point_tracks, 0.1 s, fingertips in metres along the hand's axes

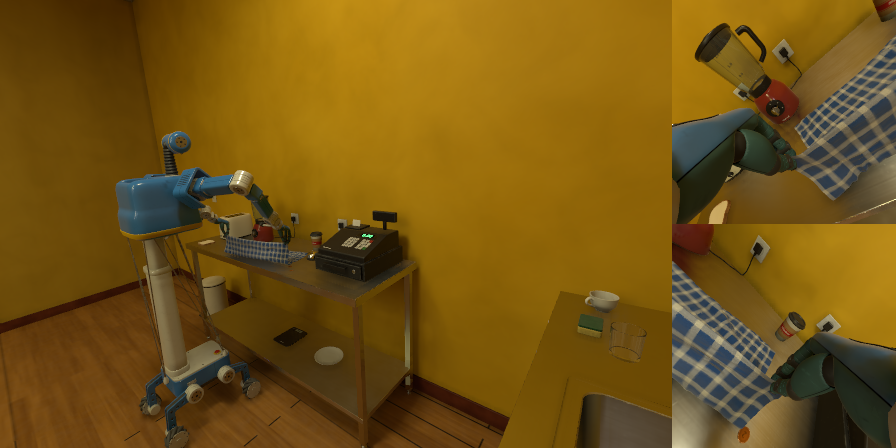R -309 112 1948, 11 95 31, 52 -32 79, 0, tips 16 39 125, 21 51 126, 6 50 125. L -783 73 2249, 11 94 31, -53 32 -79, 0, tips 14 -40 125, 20 -53 126, 4 -50 125. Base. Camera 656, -6 -97 -22
0: (281.9, 222.8, 1.912)
1: (284.1, 241.8, 1.941)
2: (286.1, 240.6, 1.956)
3 thumb: (0.016, 0.039, 0.125)
4 index: (0.021, 0.051, 0.126)
5 middle: (0.006, 0.050, 0.125)
10: (221.6, 217.2, 2.212)
11: (224.2, 233.7, 2.241)
12: (226.5, 232.7, 2.257)
13 thumb: (0.014, -0.040, 0.125)
14 index: (0.020, -0.053, 0.126)
15 middle: (0.004, -0.050, 0.125)
base: (0.000, 0.000, 0.000)

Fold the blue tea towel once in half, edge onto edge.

0: (286.2, 222.5, 1.948)
1: (288.6, 241.0, 1.979)
2: (290.6, 239.8, 1.995)
3 thumb: (0.019, 0.072, 0.111)
4 index: (0.019, 0.029, 0.116)
5 middle: (0.005, 0.041, 0.120)
10: (226.2, 217.0, 2.247)
11: (229.0, 233.1, 2.278)
12: (231.2, 232.1, 2.294)
13 thumb: (0.019, -0.073, 0.110)
14 index: (0.019, -0.031, 0.116)
15 middle: (0.005, -0.040, 0.120)
